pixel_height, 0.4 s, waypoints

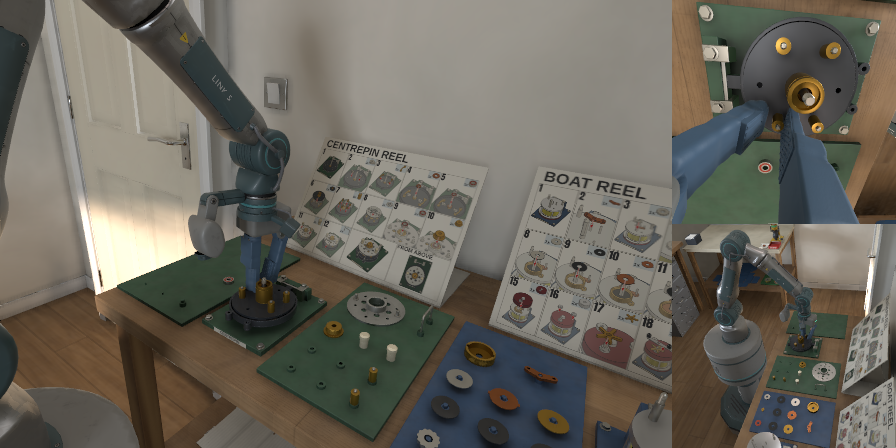R -124 380 633, -3 100 -3, -72 -5 -69, 18. Base. Camera 431, 3 37 93, 100 -7 0

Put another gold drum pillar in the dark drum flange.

R253267086500501500500 B500500500
